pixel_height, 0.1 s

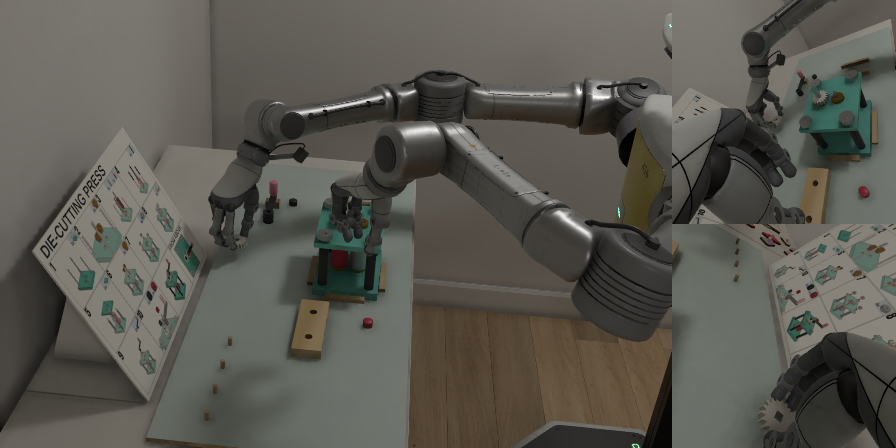R -143 907 1449, 0 100 1, -58 0 -81, 28, tips 15 28 134, 26 72 135, 7 72 135, -12 47 60. L 78 728 1174, 0 100 1, 55 0 -83, 30, tips 15 -28 134, 26 -73 135, 7 -74 135, -11 -44 71. Base. Camera 958, 3 51 86, 100 -5 0

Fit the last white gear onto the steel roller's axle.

R238235055500498500485t501513496i499493498m500494498r500500500 L361238230t500500500i500500500m500500500r500500500 B500500500
